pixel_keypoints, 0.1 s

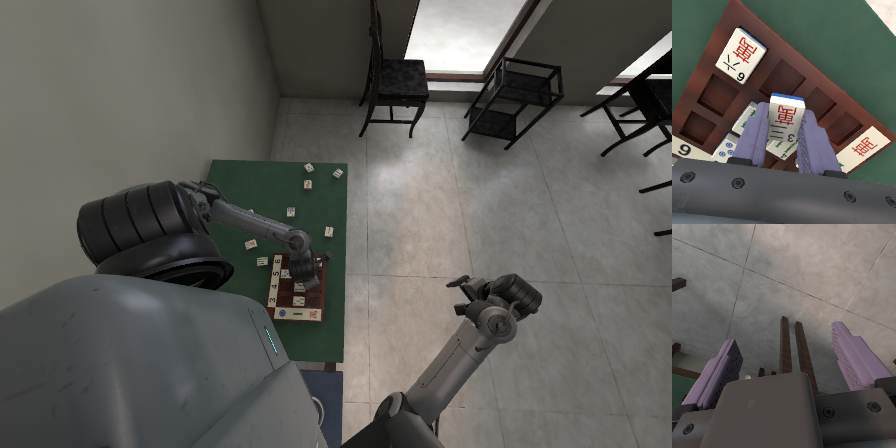R 384 227 675, 0 36 93, 51 80 -31, 94. L -96 200 840, 0 36 93, 43 84 -33, 31. Base. Head 59 69. Camera 929, 0 -36 -93

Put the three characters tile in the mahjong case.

R650607500 L471585485475595492474587481 B500500500
